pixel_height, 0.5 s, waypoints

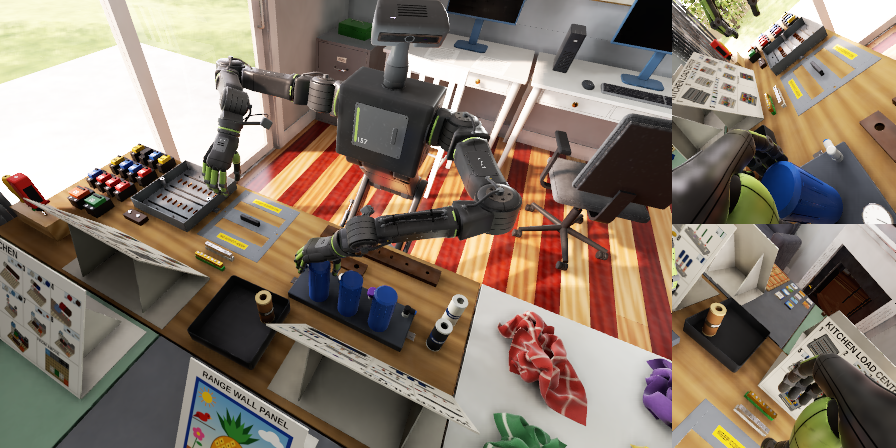R -269 624 739, -1 100 1, -33 0 -94, 52, tips 15 14 124, 21 81 126, 4 81 125, -12 81 122, -28 83 109. L -5 731 539, 1 100 -1, 92 -2 -39, 66, tips 15 -6 124, 21 -87 126, 4 -88 125, -13 -88 122, -27 -86 110. Base. Camera 891, 4 72 69, 100 -5 0

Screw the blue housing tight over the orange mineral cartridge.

R230183267500500500501t500500500i500500500m500501500l500499500 L319265161500425501499t500500500i500500500m500500500r500500500l499497499 B500500500
